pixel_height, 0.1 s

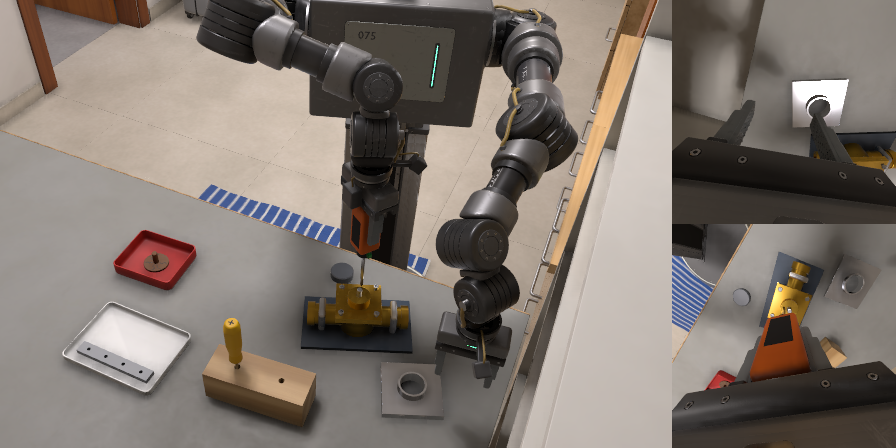R 81 835 873, 0 100 0, 50 0 -86, 42. L 249 961 659, 0 100 1, -96 0 29, 72. Base. Camera 1094, 2 69 73, 100 -3 0

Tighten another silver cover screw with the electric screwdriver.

R379242259499503500486 L463372132500500500500 B500500500
